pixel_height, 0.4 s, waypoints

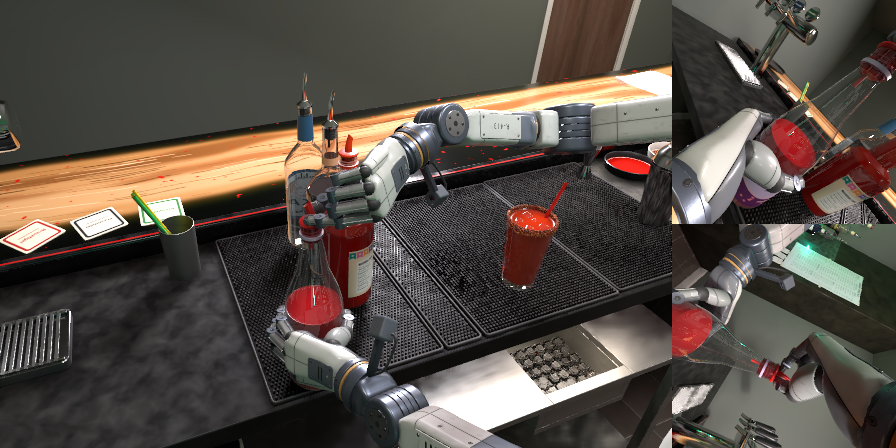R -29 369 571, -96 28 -7, 7 1 -100, 0, tips 16 36 124, 17 57 125, 7 45 62, -10 43 56, -22 42 51. L -31 556 576, 1 23 97, 100 1 -1, 78, tips 16 -1 124, 21 -94 126, 4 -93 126, -13 -95 122, -28 -92 108. Camera 682, 0 56 83, 100 0 0

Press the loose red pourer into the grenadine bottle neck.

R312209318500500500500t499516494i501483493m500500500r500499500l501500500 L314315125500500499485t498476499i500505500m500512499r500504501l501506501
